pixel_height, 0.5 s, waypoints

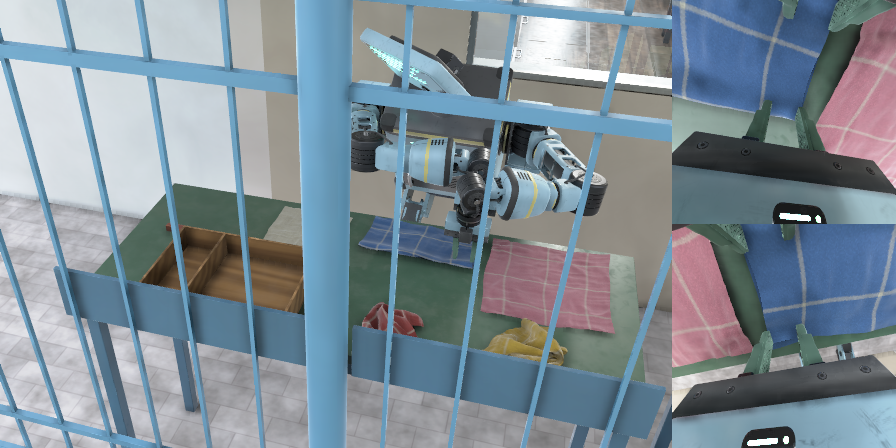R 376 1137 1578, -1 100 -4, -95 0 30, 34. L 339 1139 1477, 1 100 7, 95 1 -31, 34. Base. Camera 1170, 0 58 82, 100 0 0

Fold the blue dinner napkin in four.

R471235021500498500500 L463258019500500500500 B500500500
